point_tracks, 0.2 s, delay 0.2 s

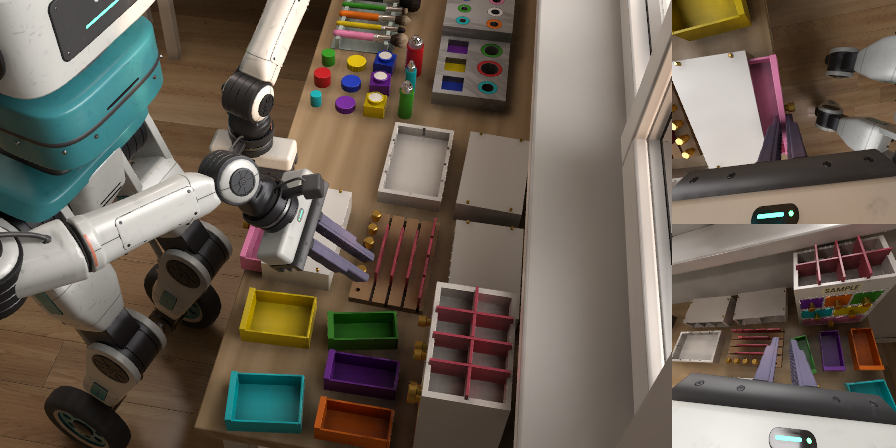R 35 58 1190, 64 45 62, -26 89 -37, 21. L -128 -17 1413, 0 65 76, -98 -15 13, 9. Base. Camera 1090, 0 -65 -76
0: (302.9, 226.4, 1.116)
1: (362.8, 251.2, 1.197)
2: (355.6, 277.0, 1.182)
10: (253.9, 162.9, 1.321)
11: (250.9, 211.4, 1.414)
12: (267.3, 214.0, 1.411)
base: (0.000, 0.000, 0.000)

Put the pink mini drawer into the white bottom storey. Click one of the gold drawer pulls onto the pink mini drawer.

0: (302.8, 226.5, 1.116)
1: (362.7, 251.3, 1.197)
2: (355.5, 277.1, 1.182)
10: (261.6, 164.6, 1.321)
11: (260.9, 213.6, 1.413)
12: (272.3, 215.3, 1.410)
